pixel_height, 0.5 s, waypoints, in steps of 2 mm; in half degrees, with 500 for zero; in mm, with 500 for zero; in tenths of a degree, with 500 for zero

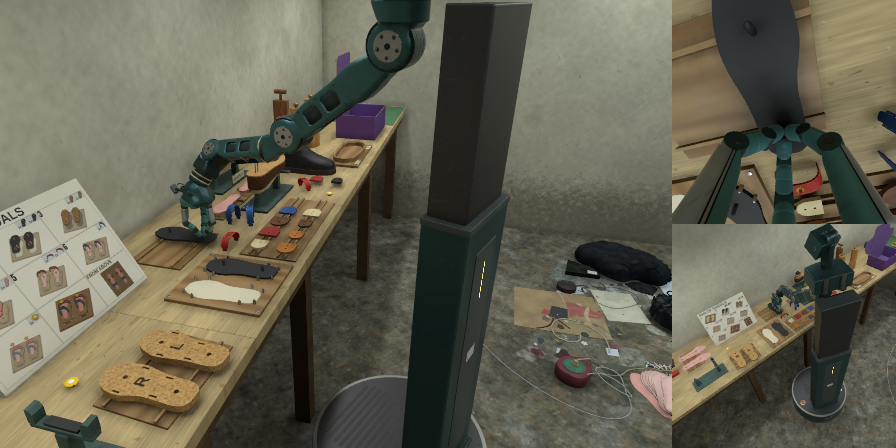R -397 630 1242, 0 100 0, 87 0 50, 3, tips 0 -9 153, 8 5 153, -9 5 152. Base. Camera 1465, 0 44 90, 100 0 0

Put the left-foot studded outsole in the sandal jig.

R201227425500500500509t500519488i476486482m521487484
